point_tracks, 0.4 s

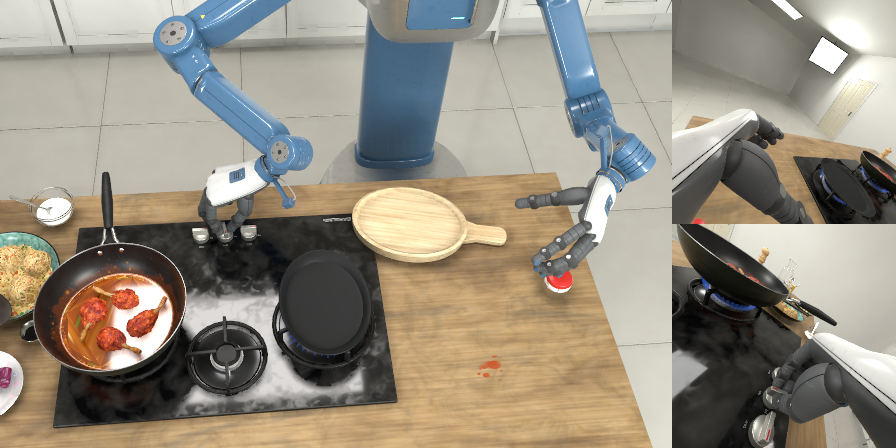R -271 4 1876, -20 62 76, -97 -3 -23, 7, tips 21 52 177, 33 78 178, 9 82 179, -14 58 87, -30 57 79. L 418 15 1648, -90 32 28, -7 -75 66, 136, tips 21 15 175, 30 -148 177, 6 -149 178, -18 -150 173, -40 -147 146. Camera 1549, 3 -60 -80
0: (228.5, 192.7, 1.785)
1: (229.3, 224.8, 1.880)
2: (218.1, 224.5, 1.873)
3: (0.021, 0.052, 0.177)
4: (0.033, 0.078, 0.178)
5: (0.009, 0.082, 0.179)
6: (-0.014, 0.058, 0.087)
7: (-0.030, 0.057, 0.079)
10: (586.6, 211.7, 1.614)
11: (522.4, 203.3, 1.699)
12: (539.5, 258.7, 1.596)
13: (0.021, 0.015, 0.175)
14: (0.030, -0.148, 0.177)
15: (0.006, -0.149, 0.178)
16: (-0.018, -0.150, 0.173)
17: (-0.040, -0.147, 0.146)

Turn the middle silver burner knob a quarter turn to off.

0: (227.8, 194.7, 1.786)
1: (227.2, 225.7, 1.881)
2: (218.9, 224.6, 1.878)
3: (0.022, 0.059, 0.175)
4: (0.033, 0.076, 0.177)
5: (0.009, 0.077, 0.177)
7: (-0.029, 0.057, 0.079)
10: (586.5, 212.0, 1.614)
11: (522.3, 203.5, 1.698)
12: (539.4, 258.9, 1.595)
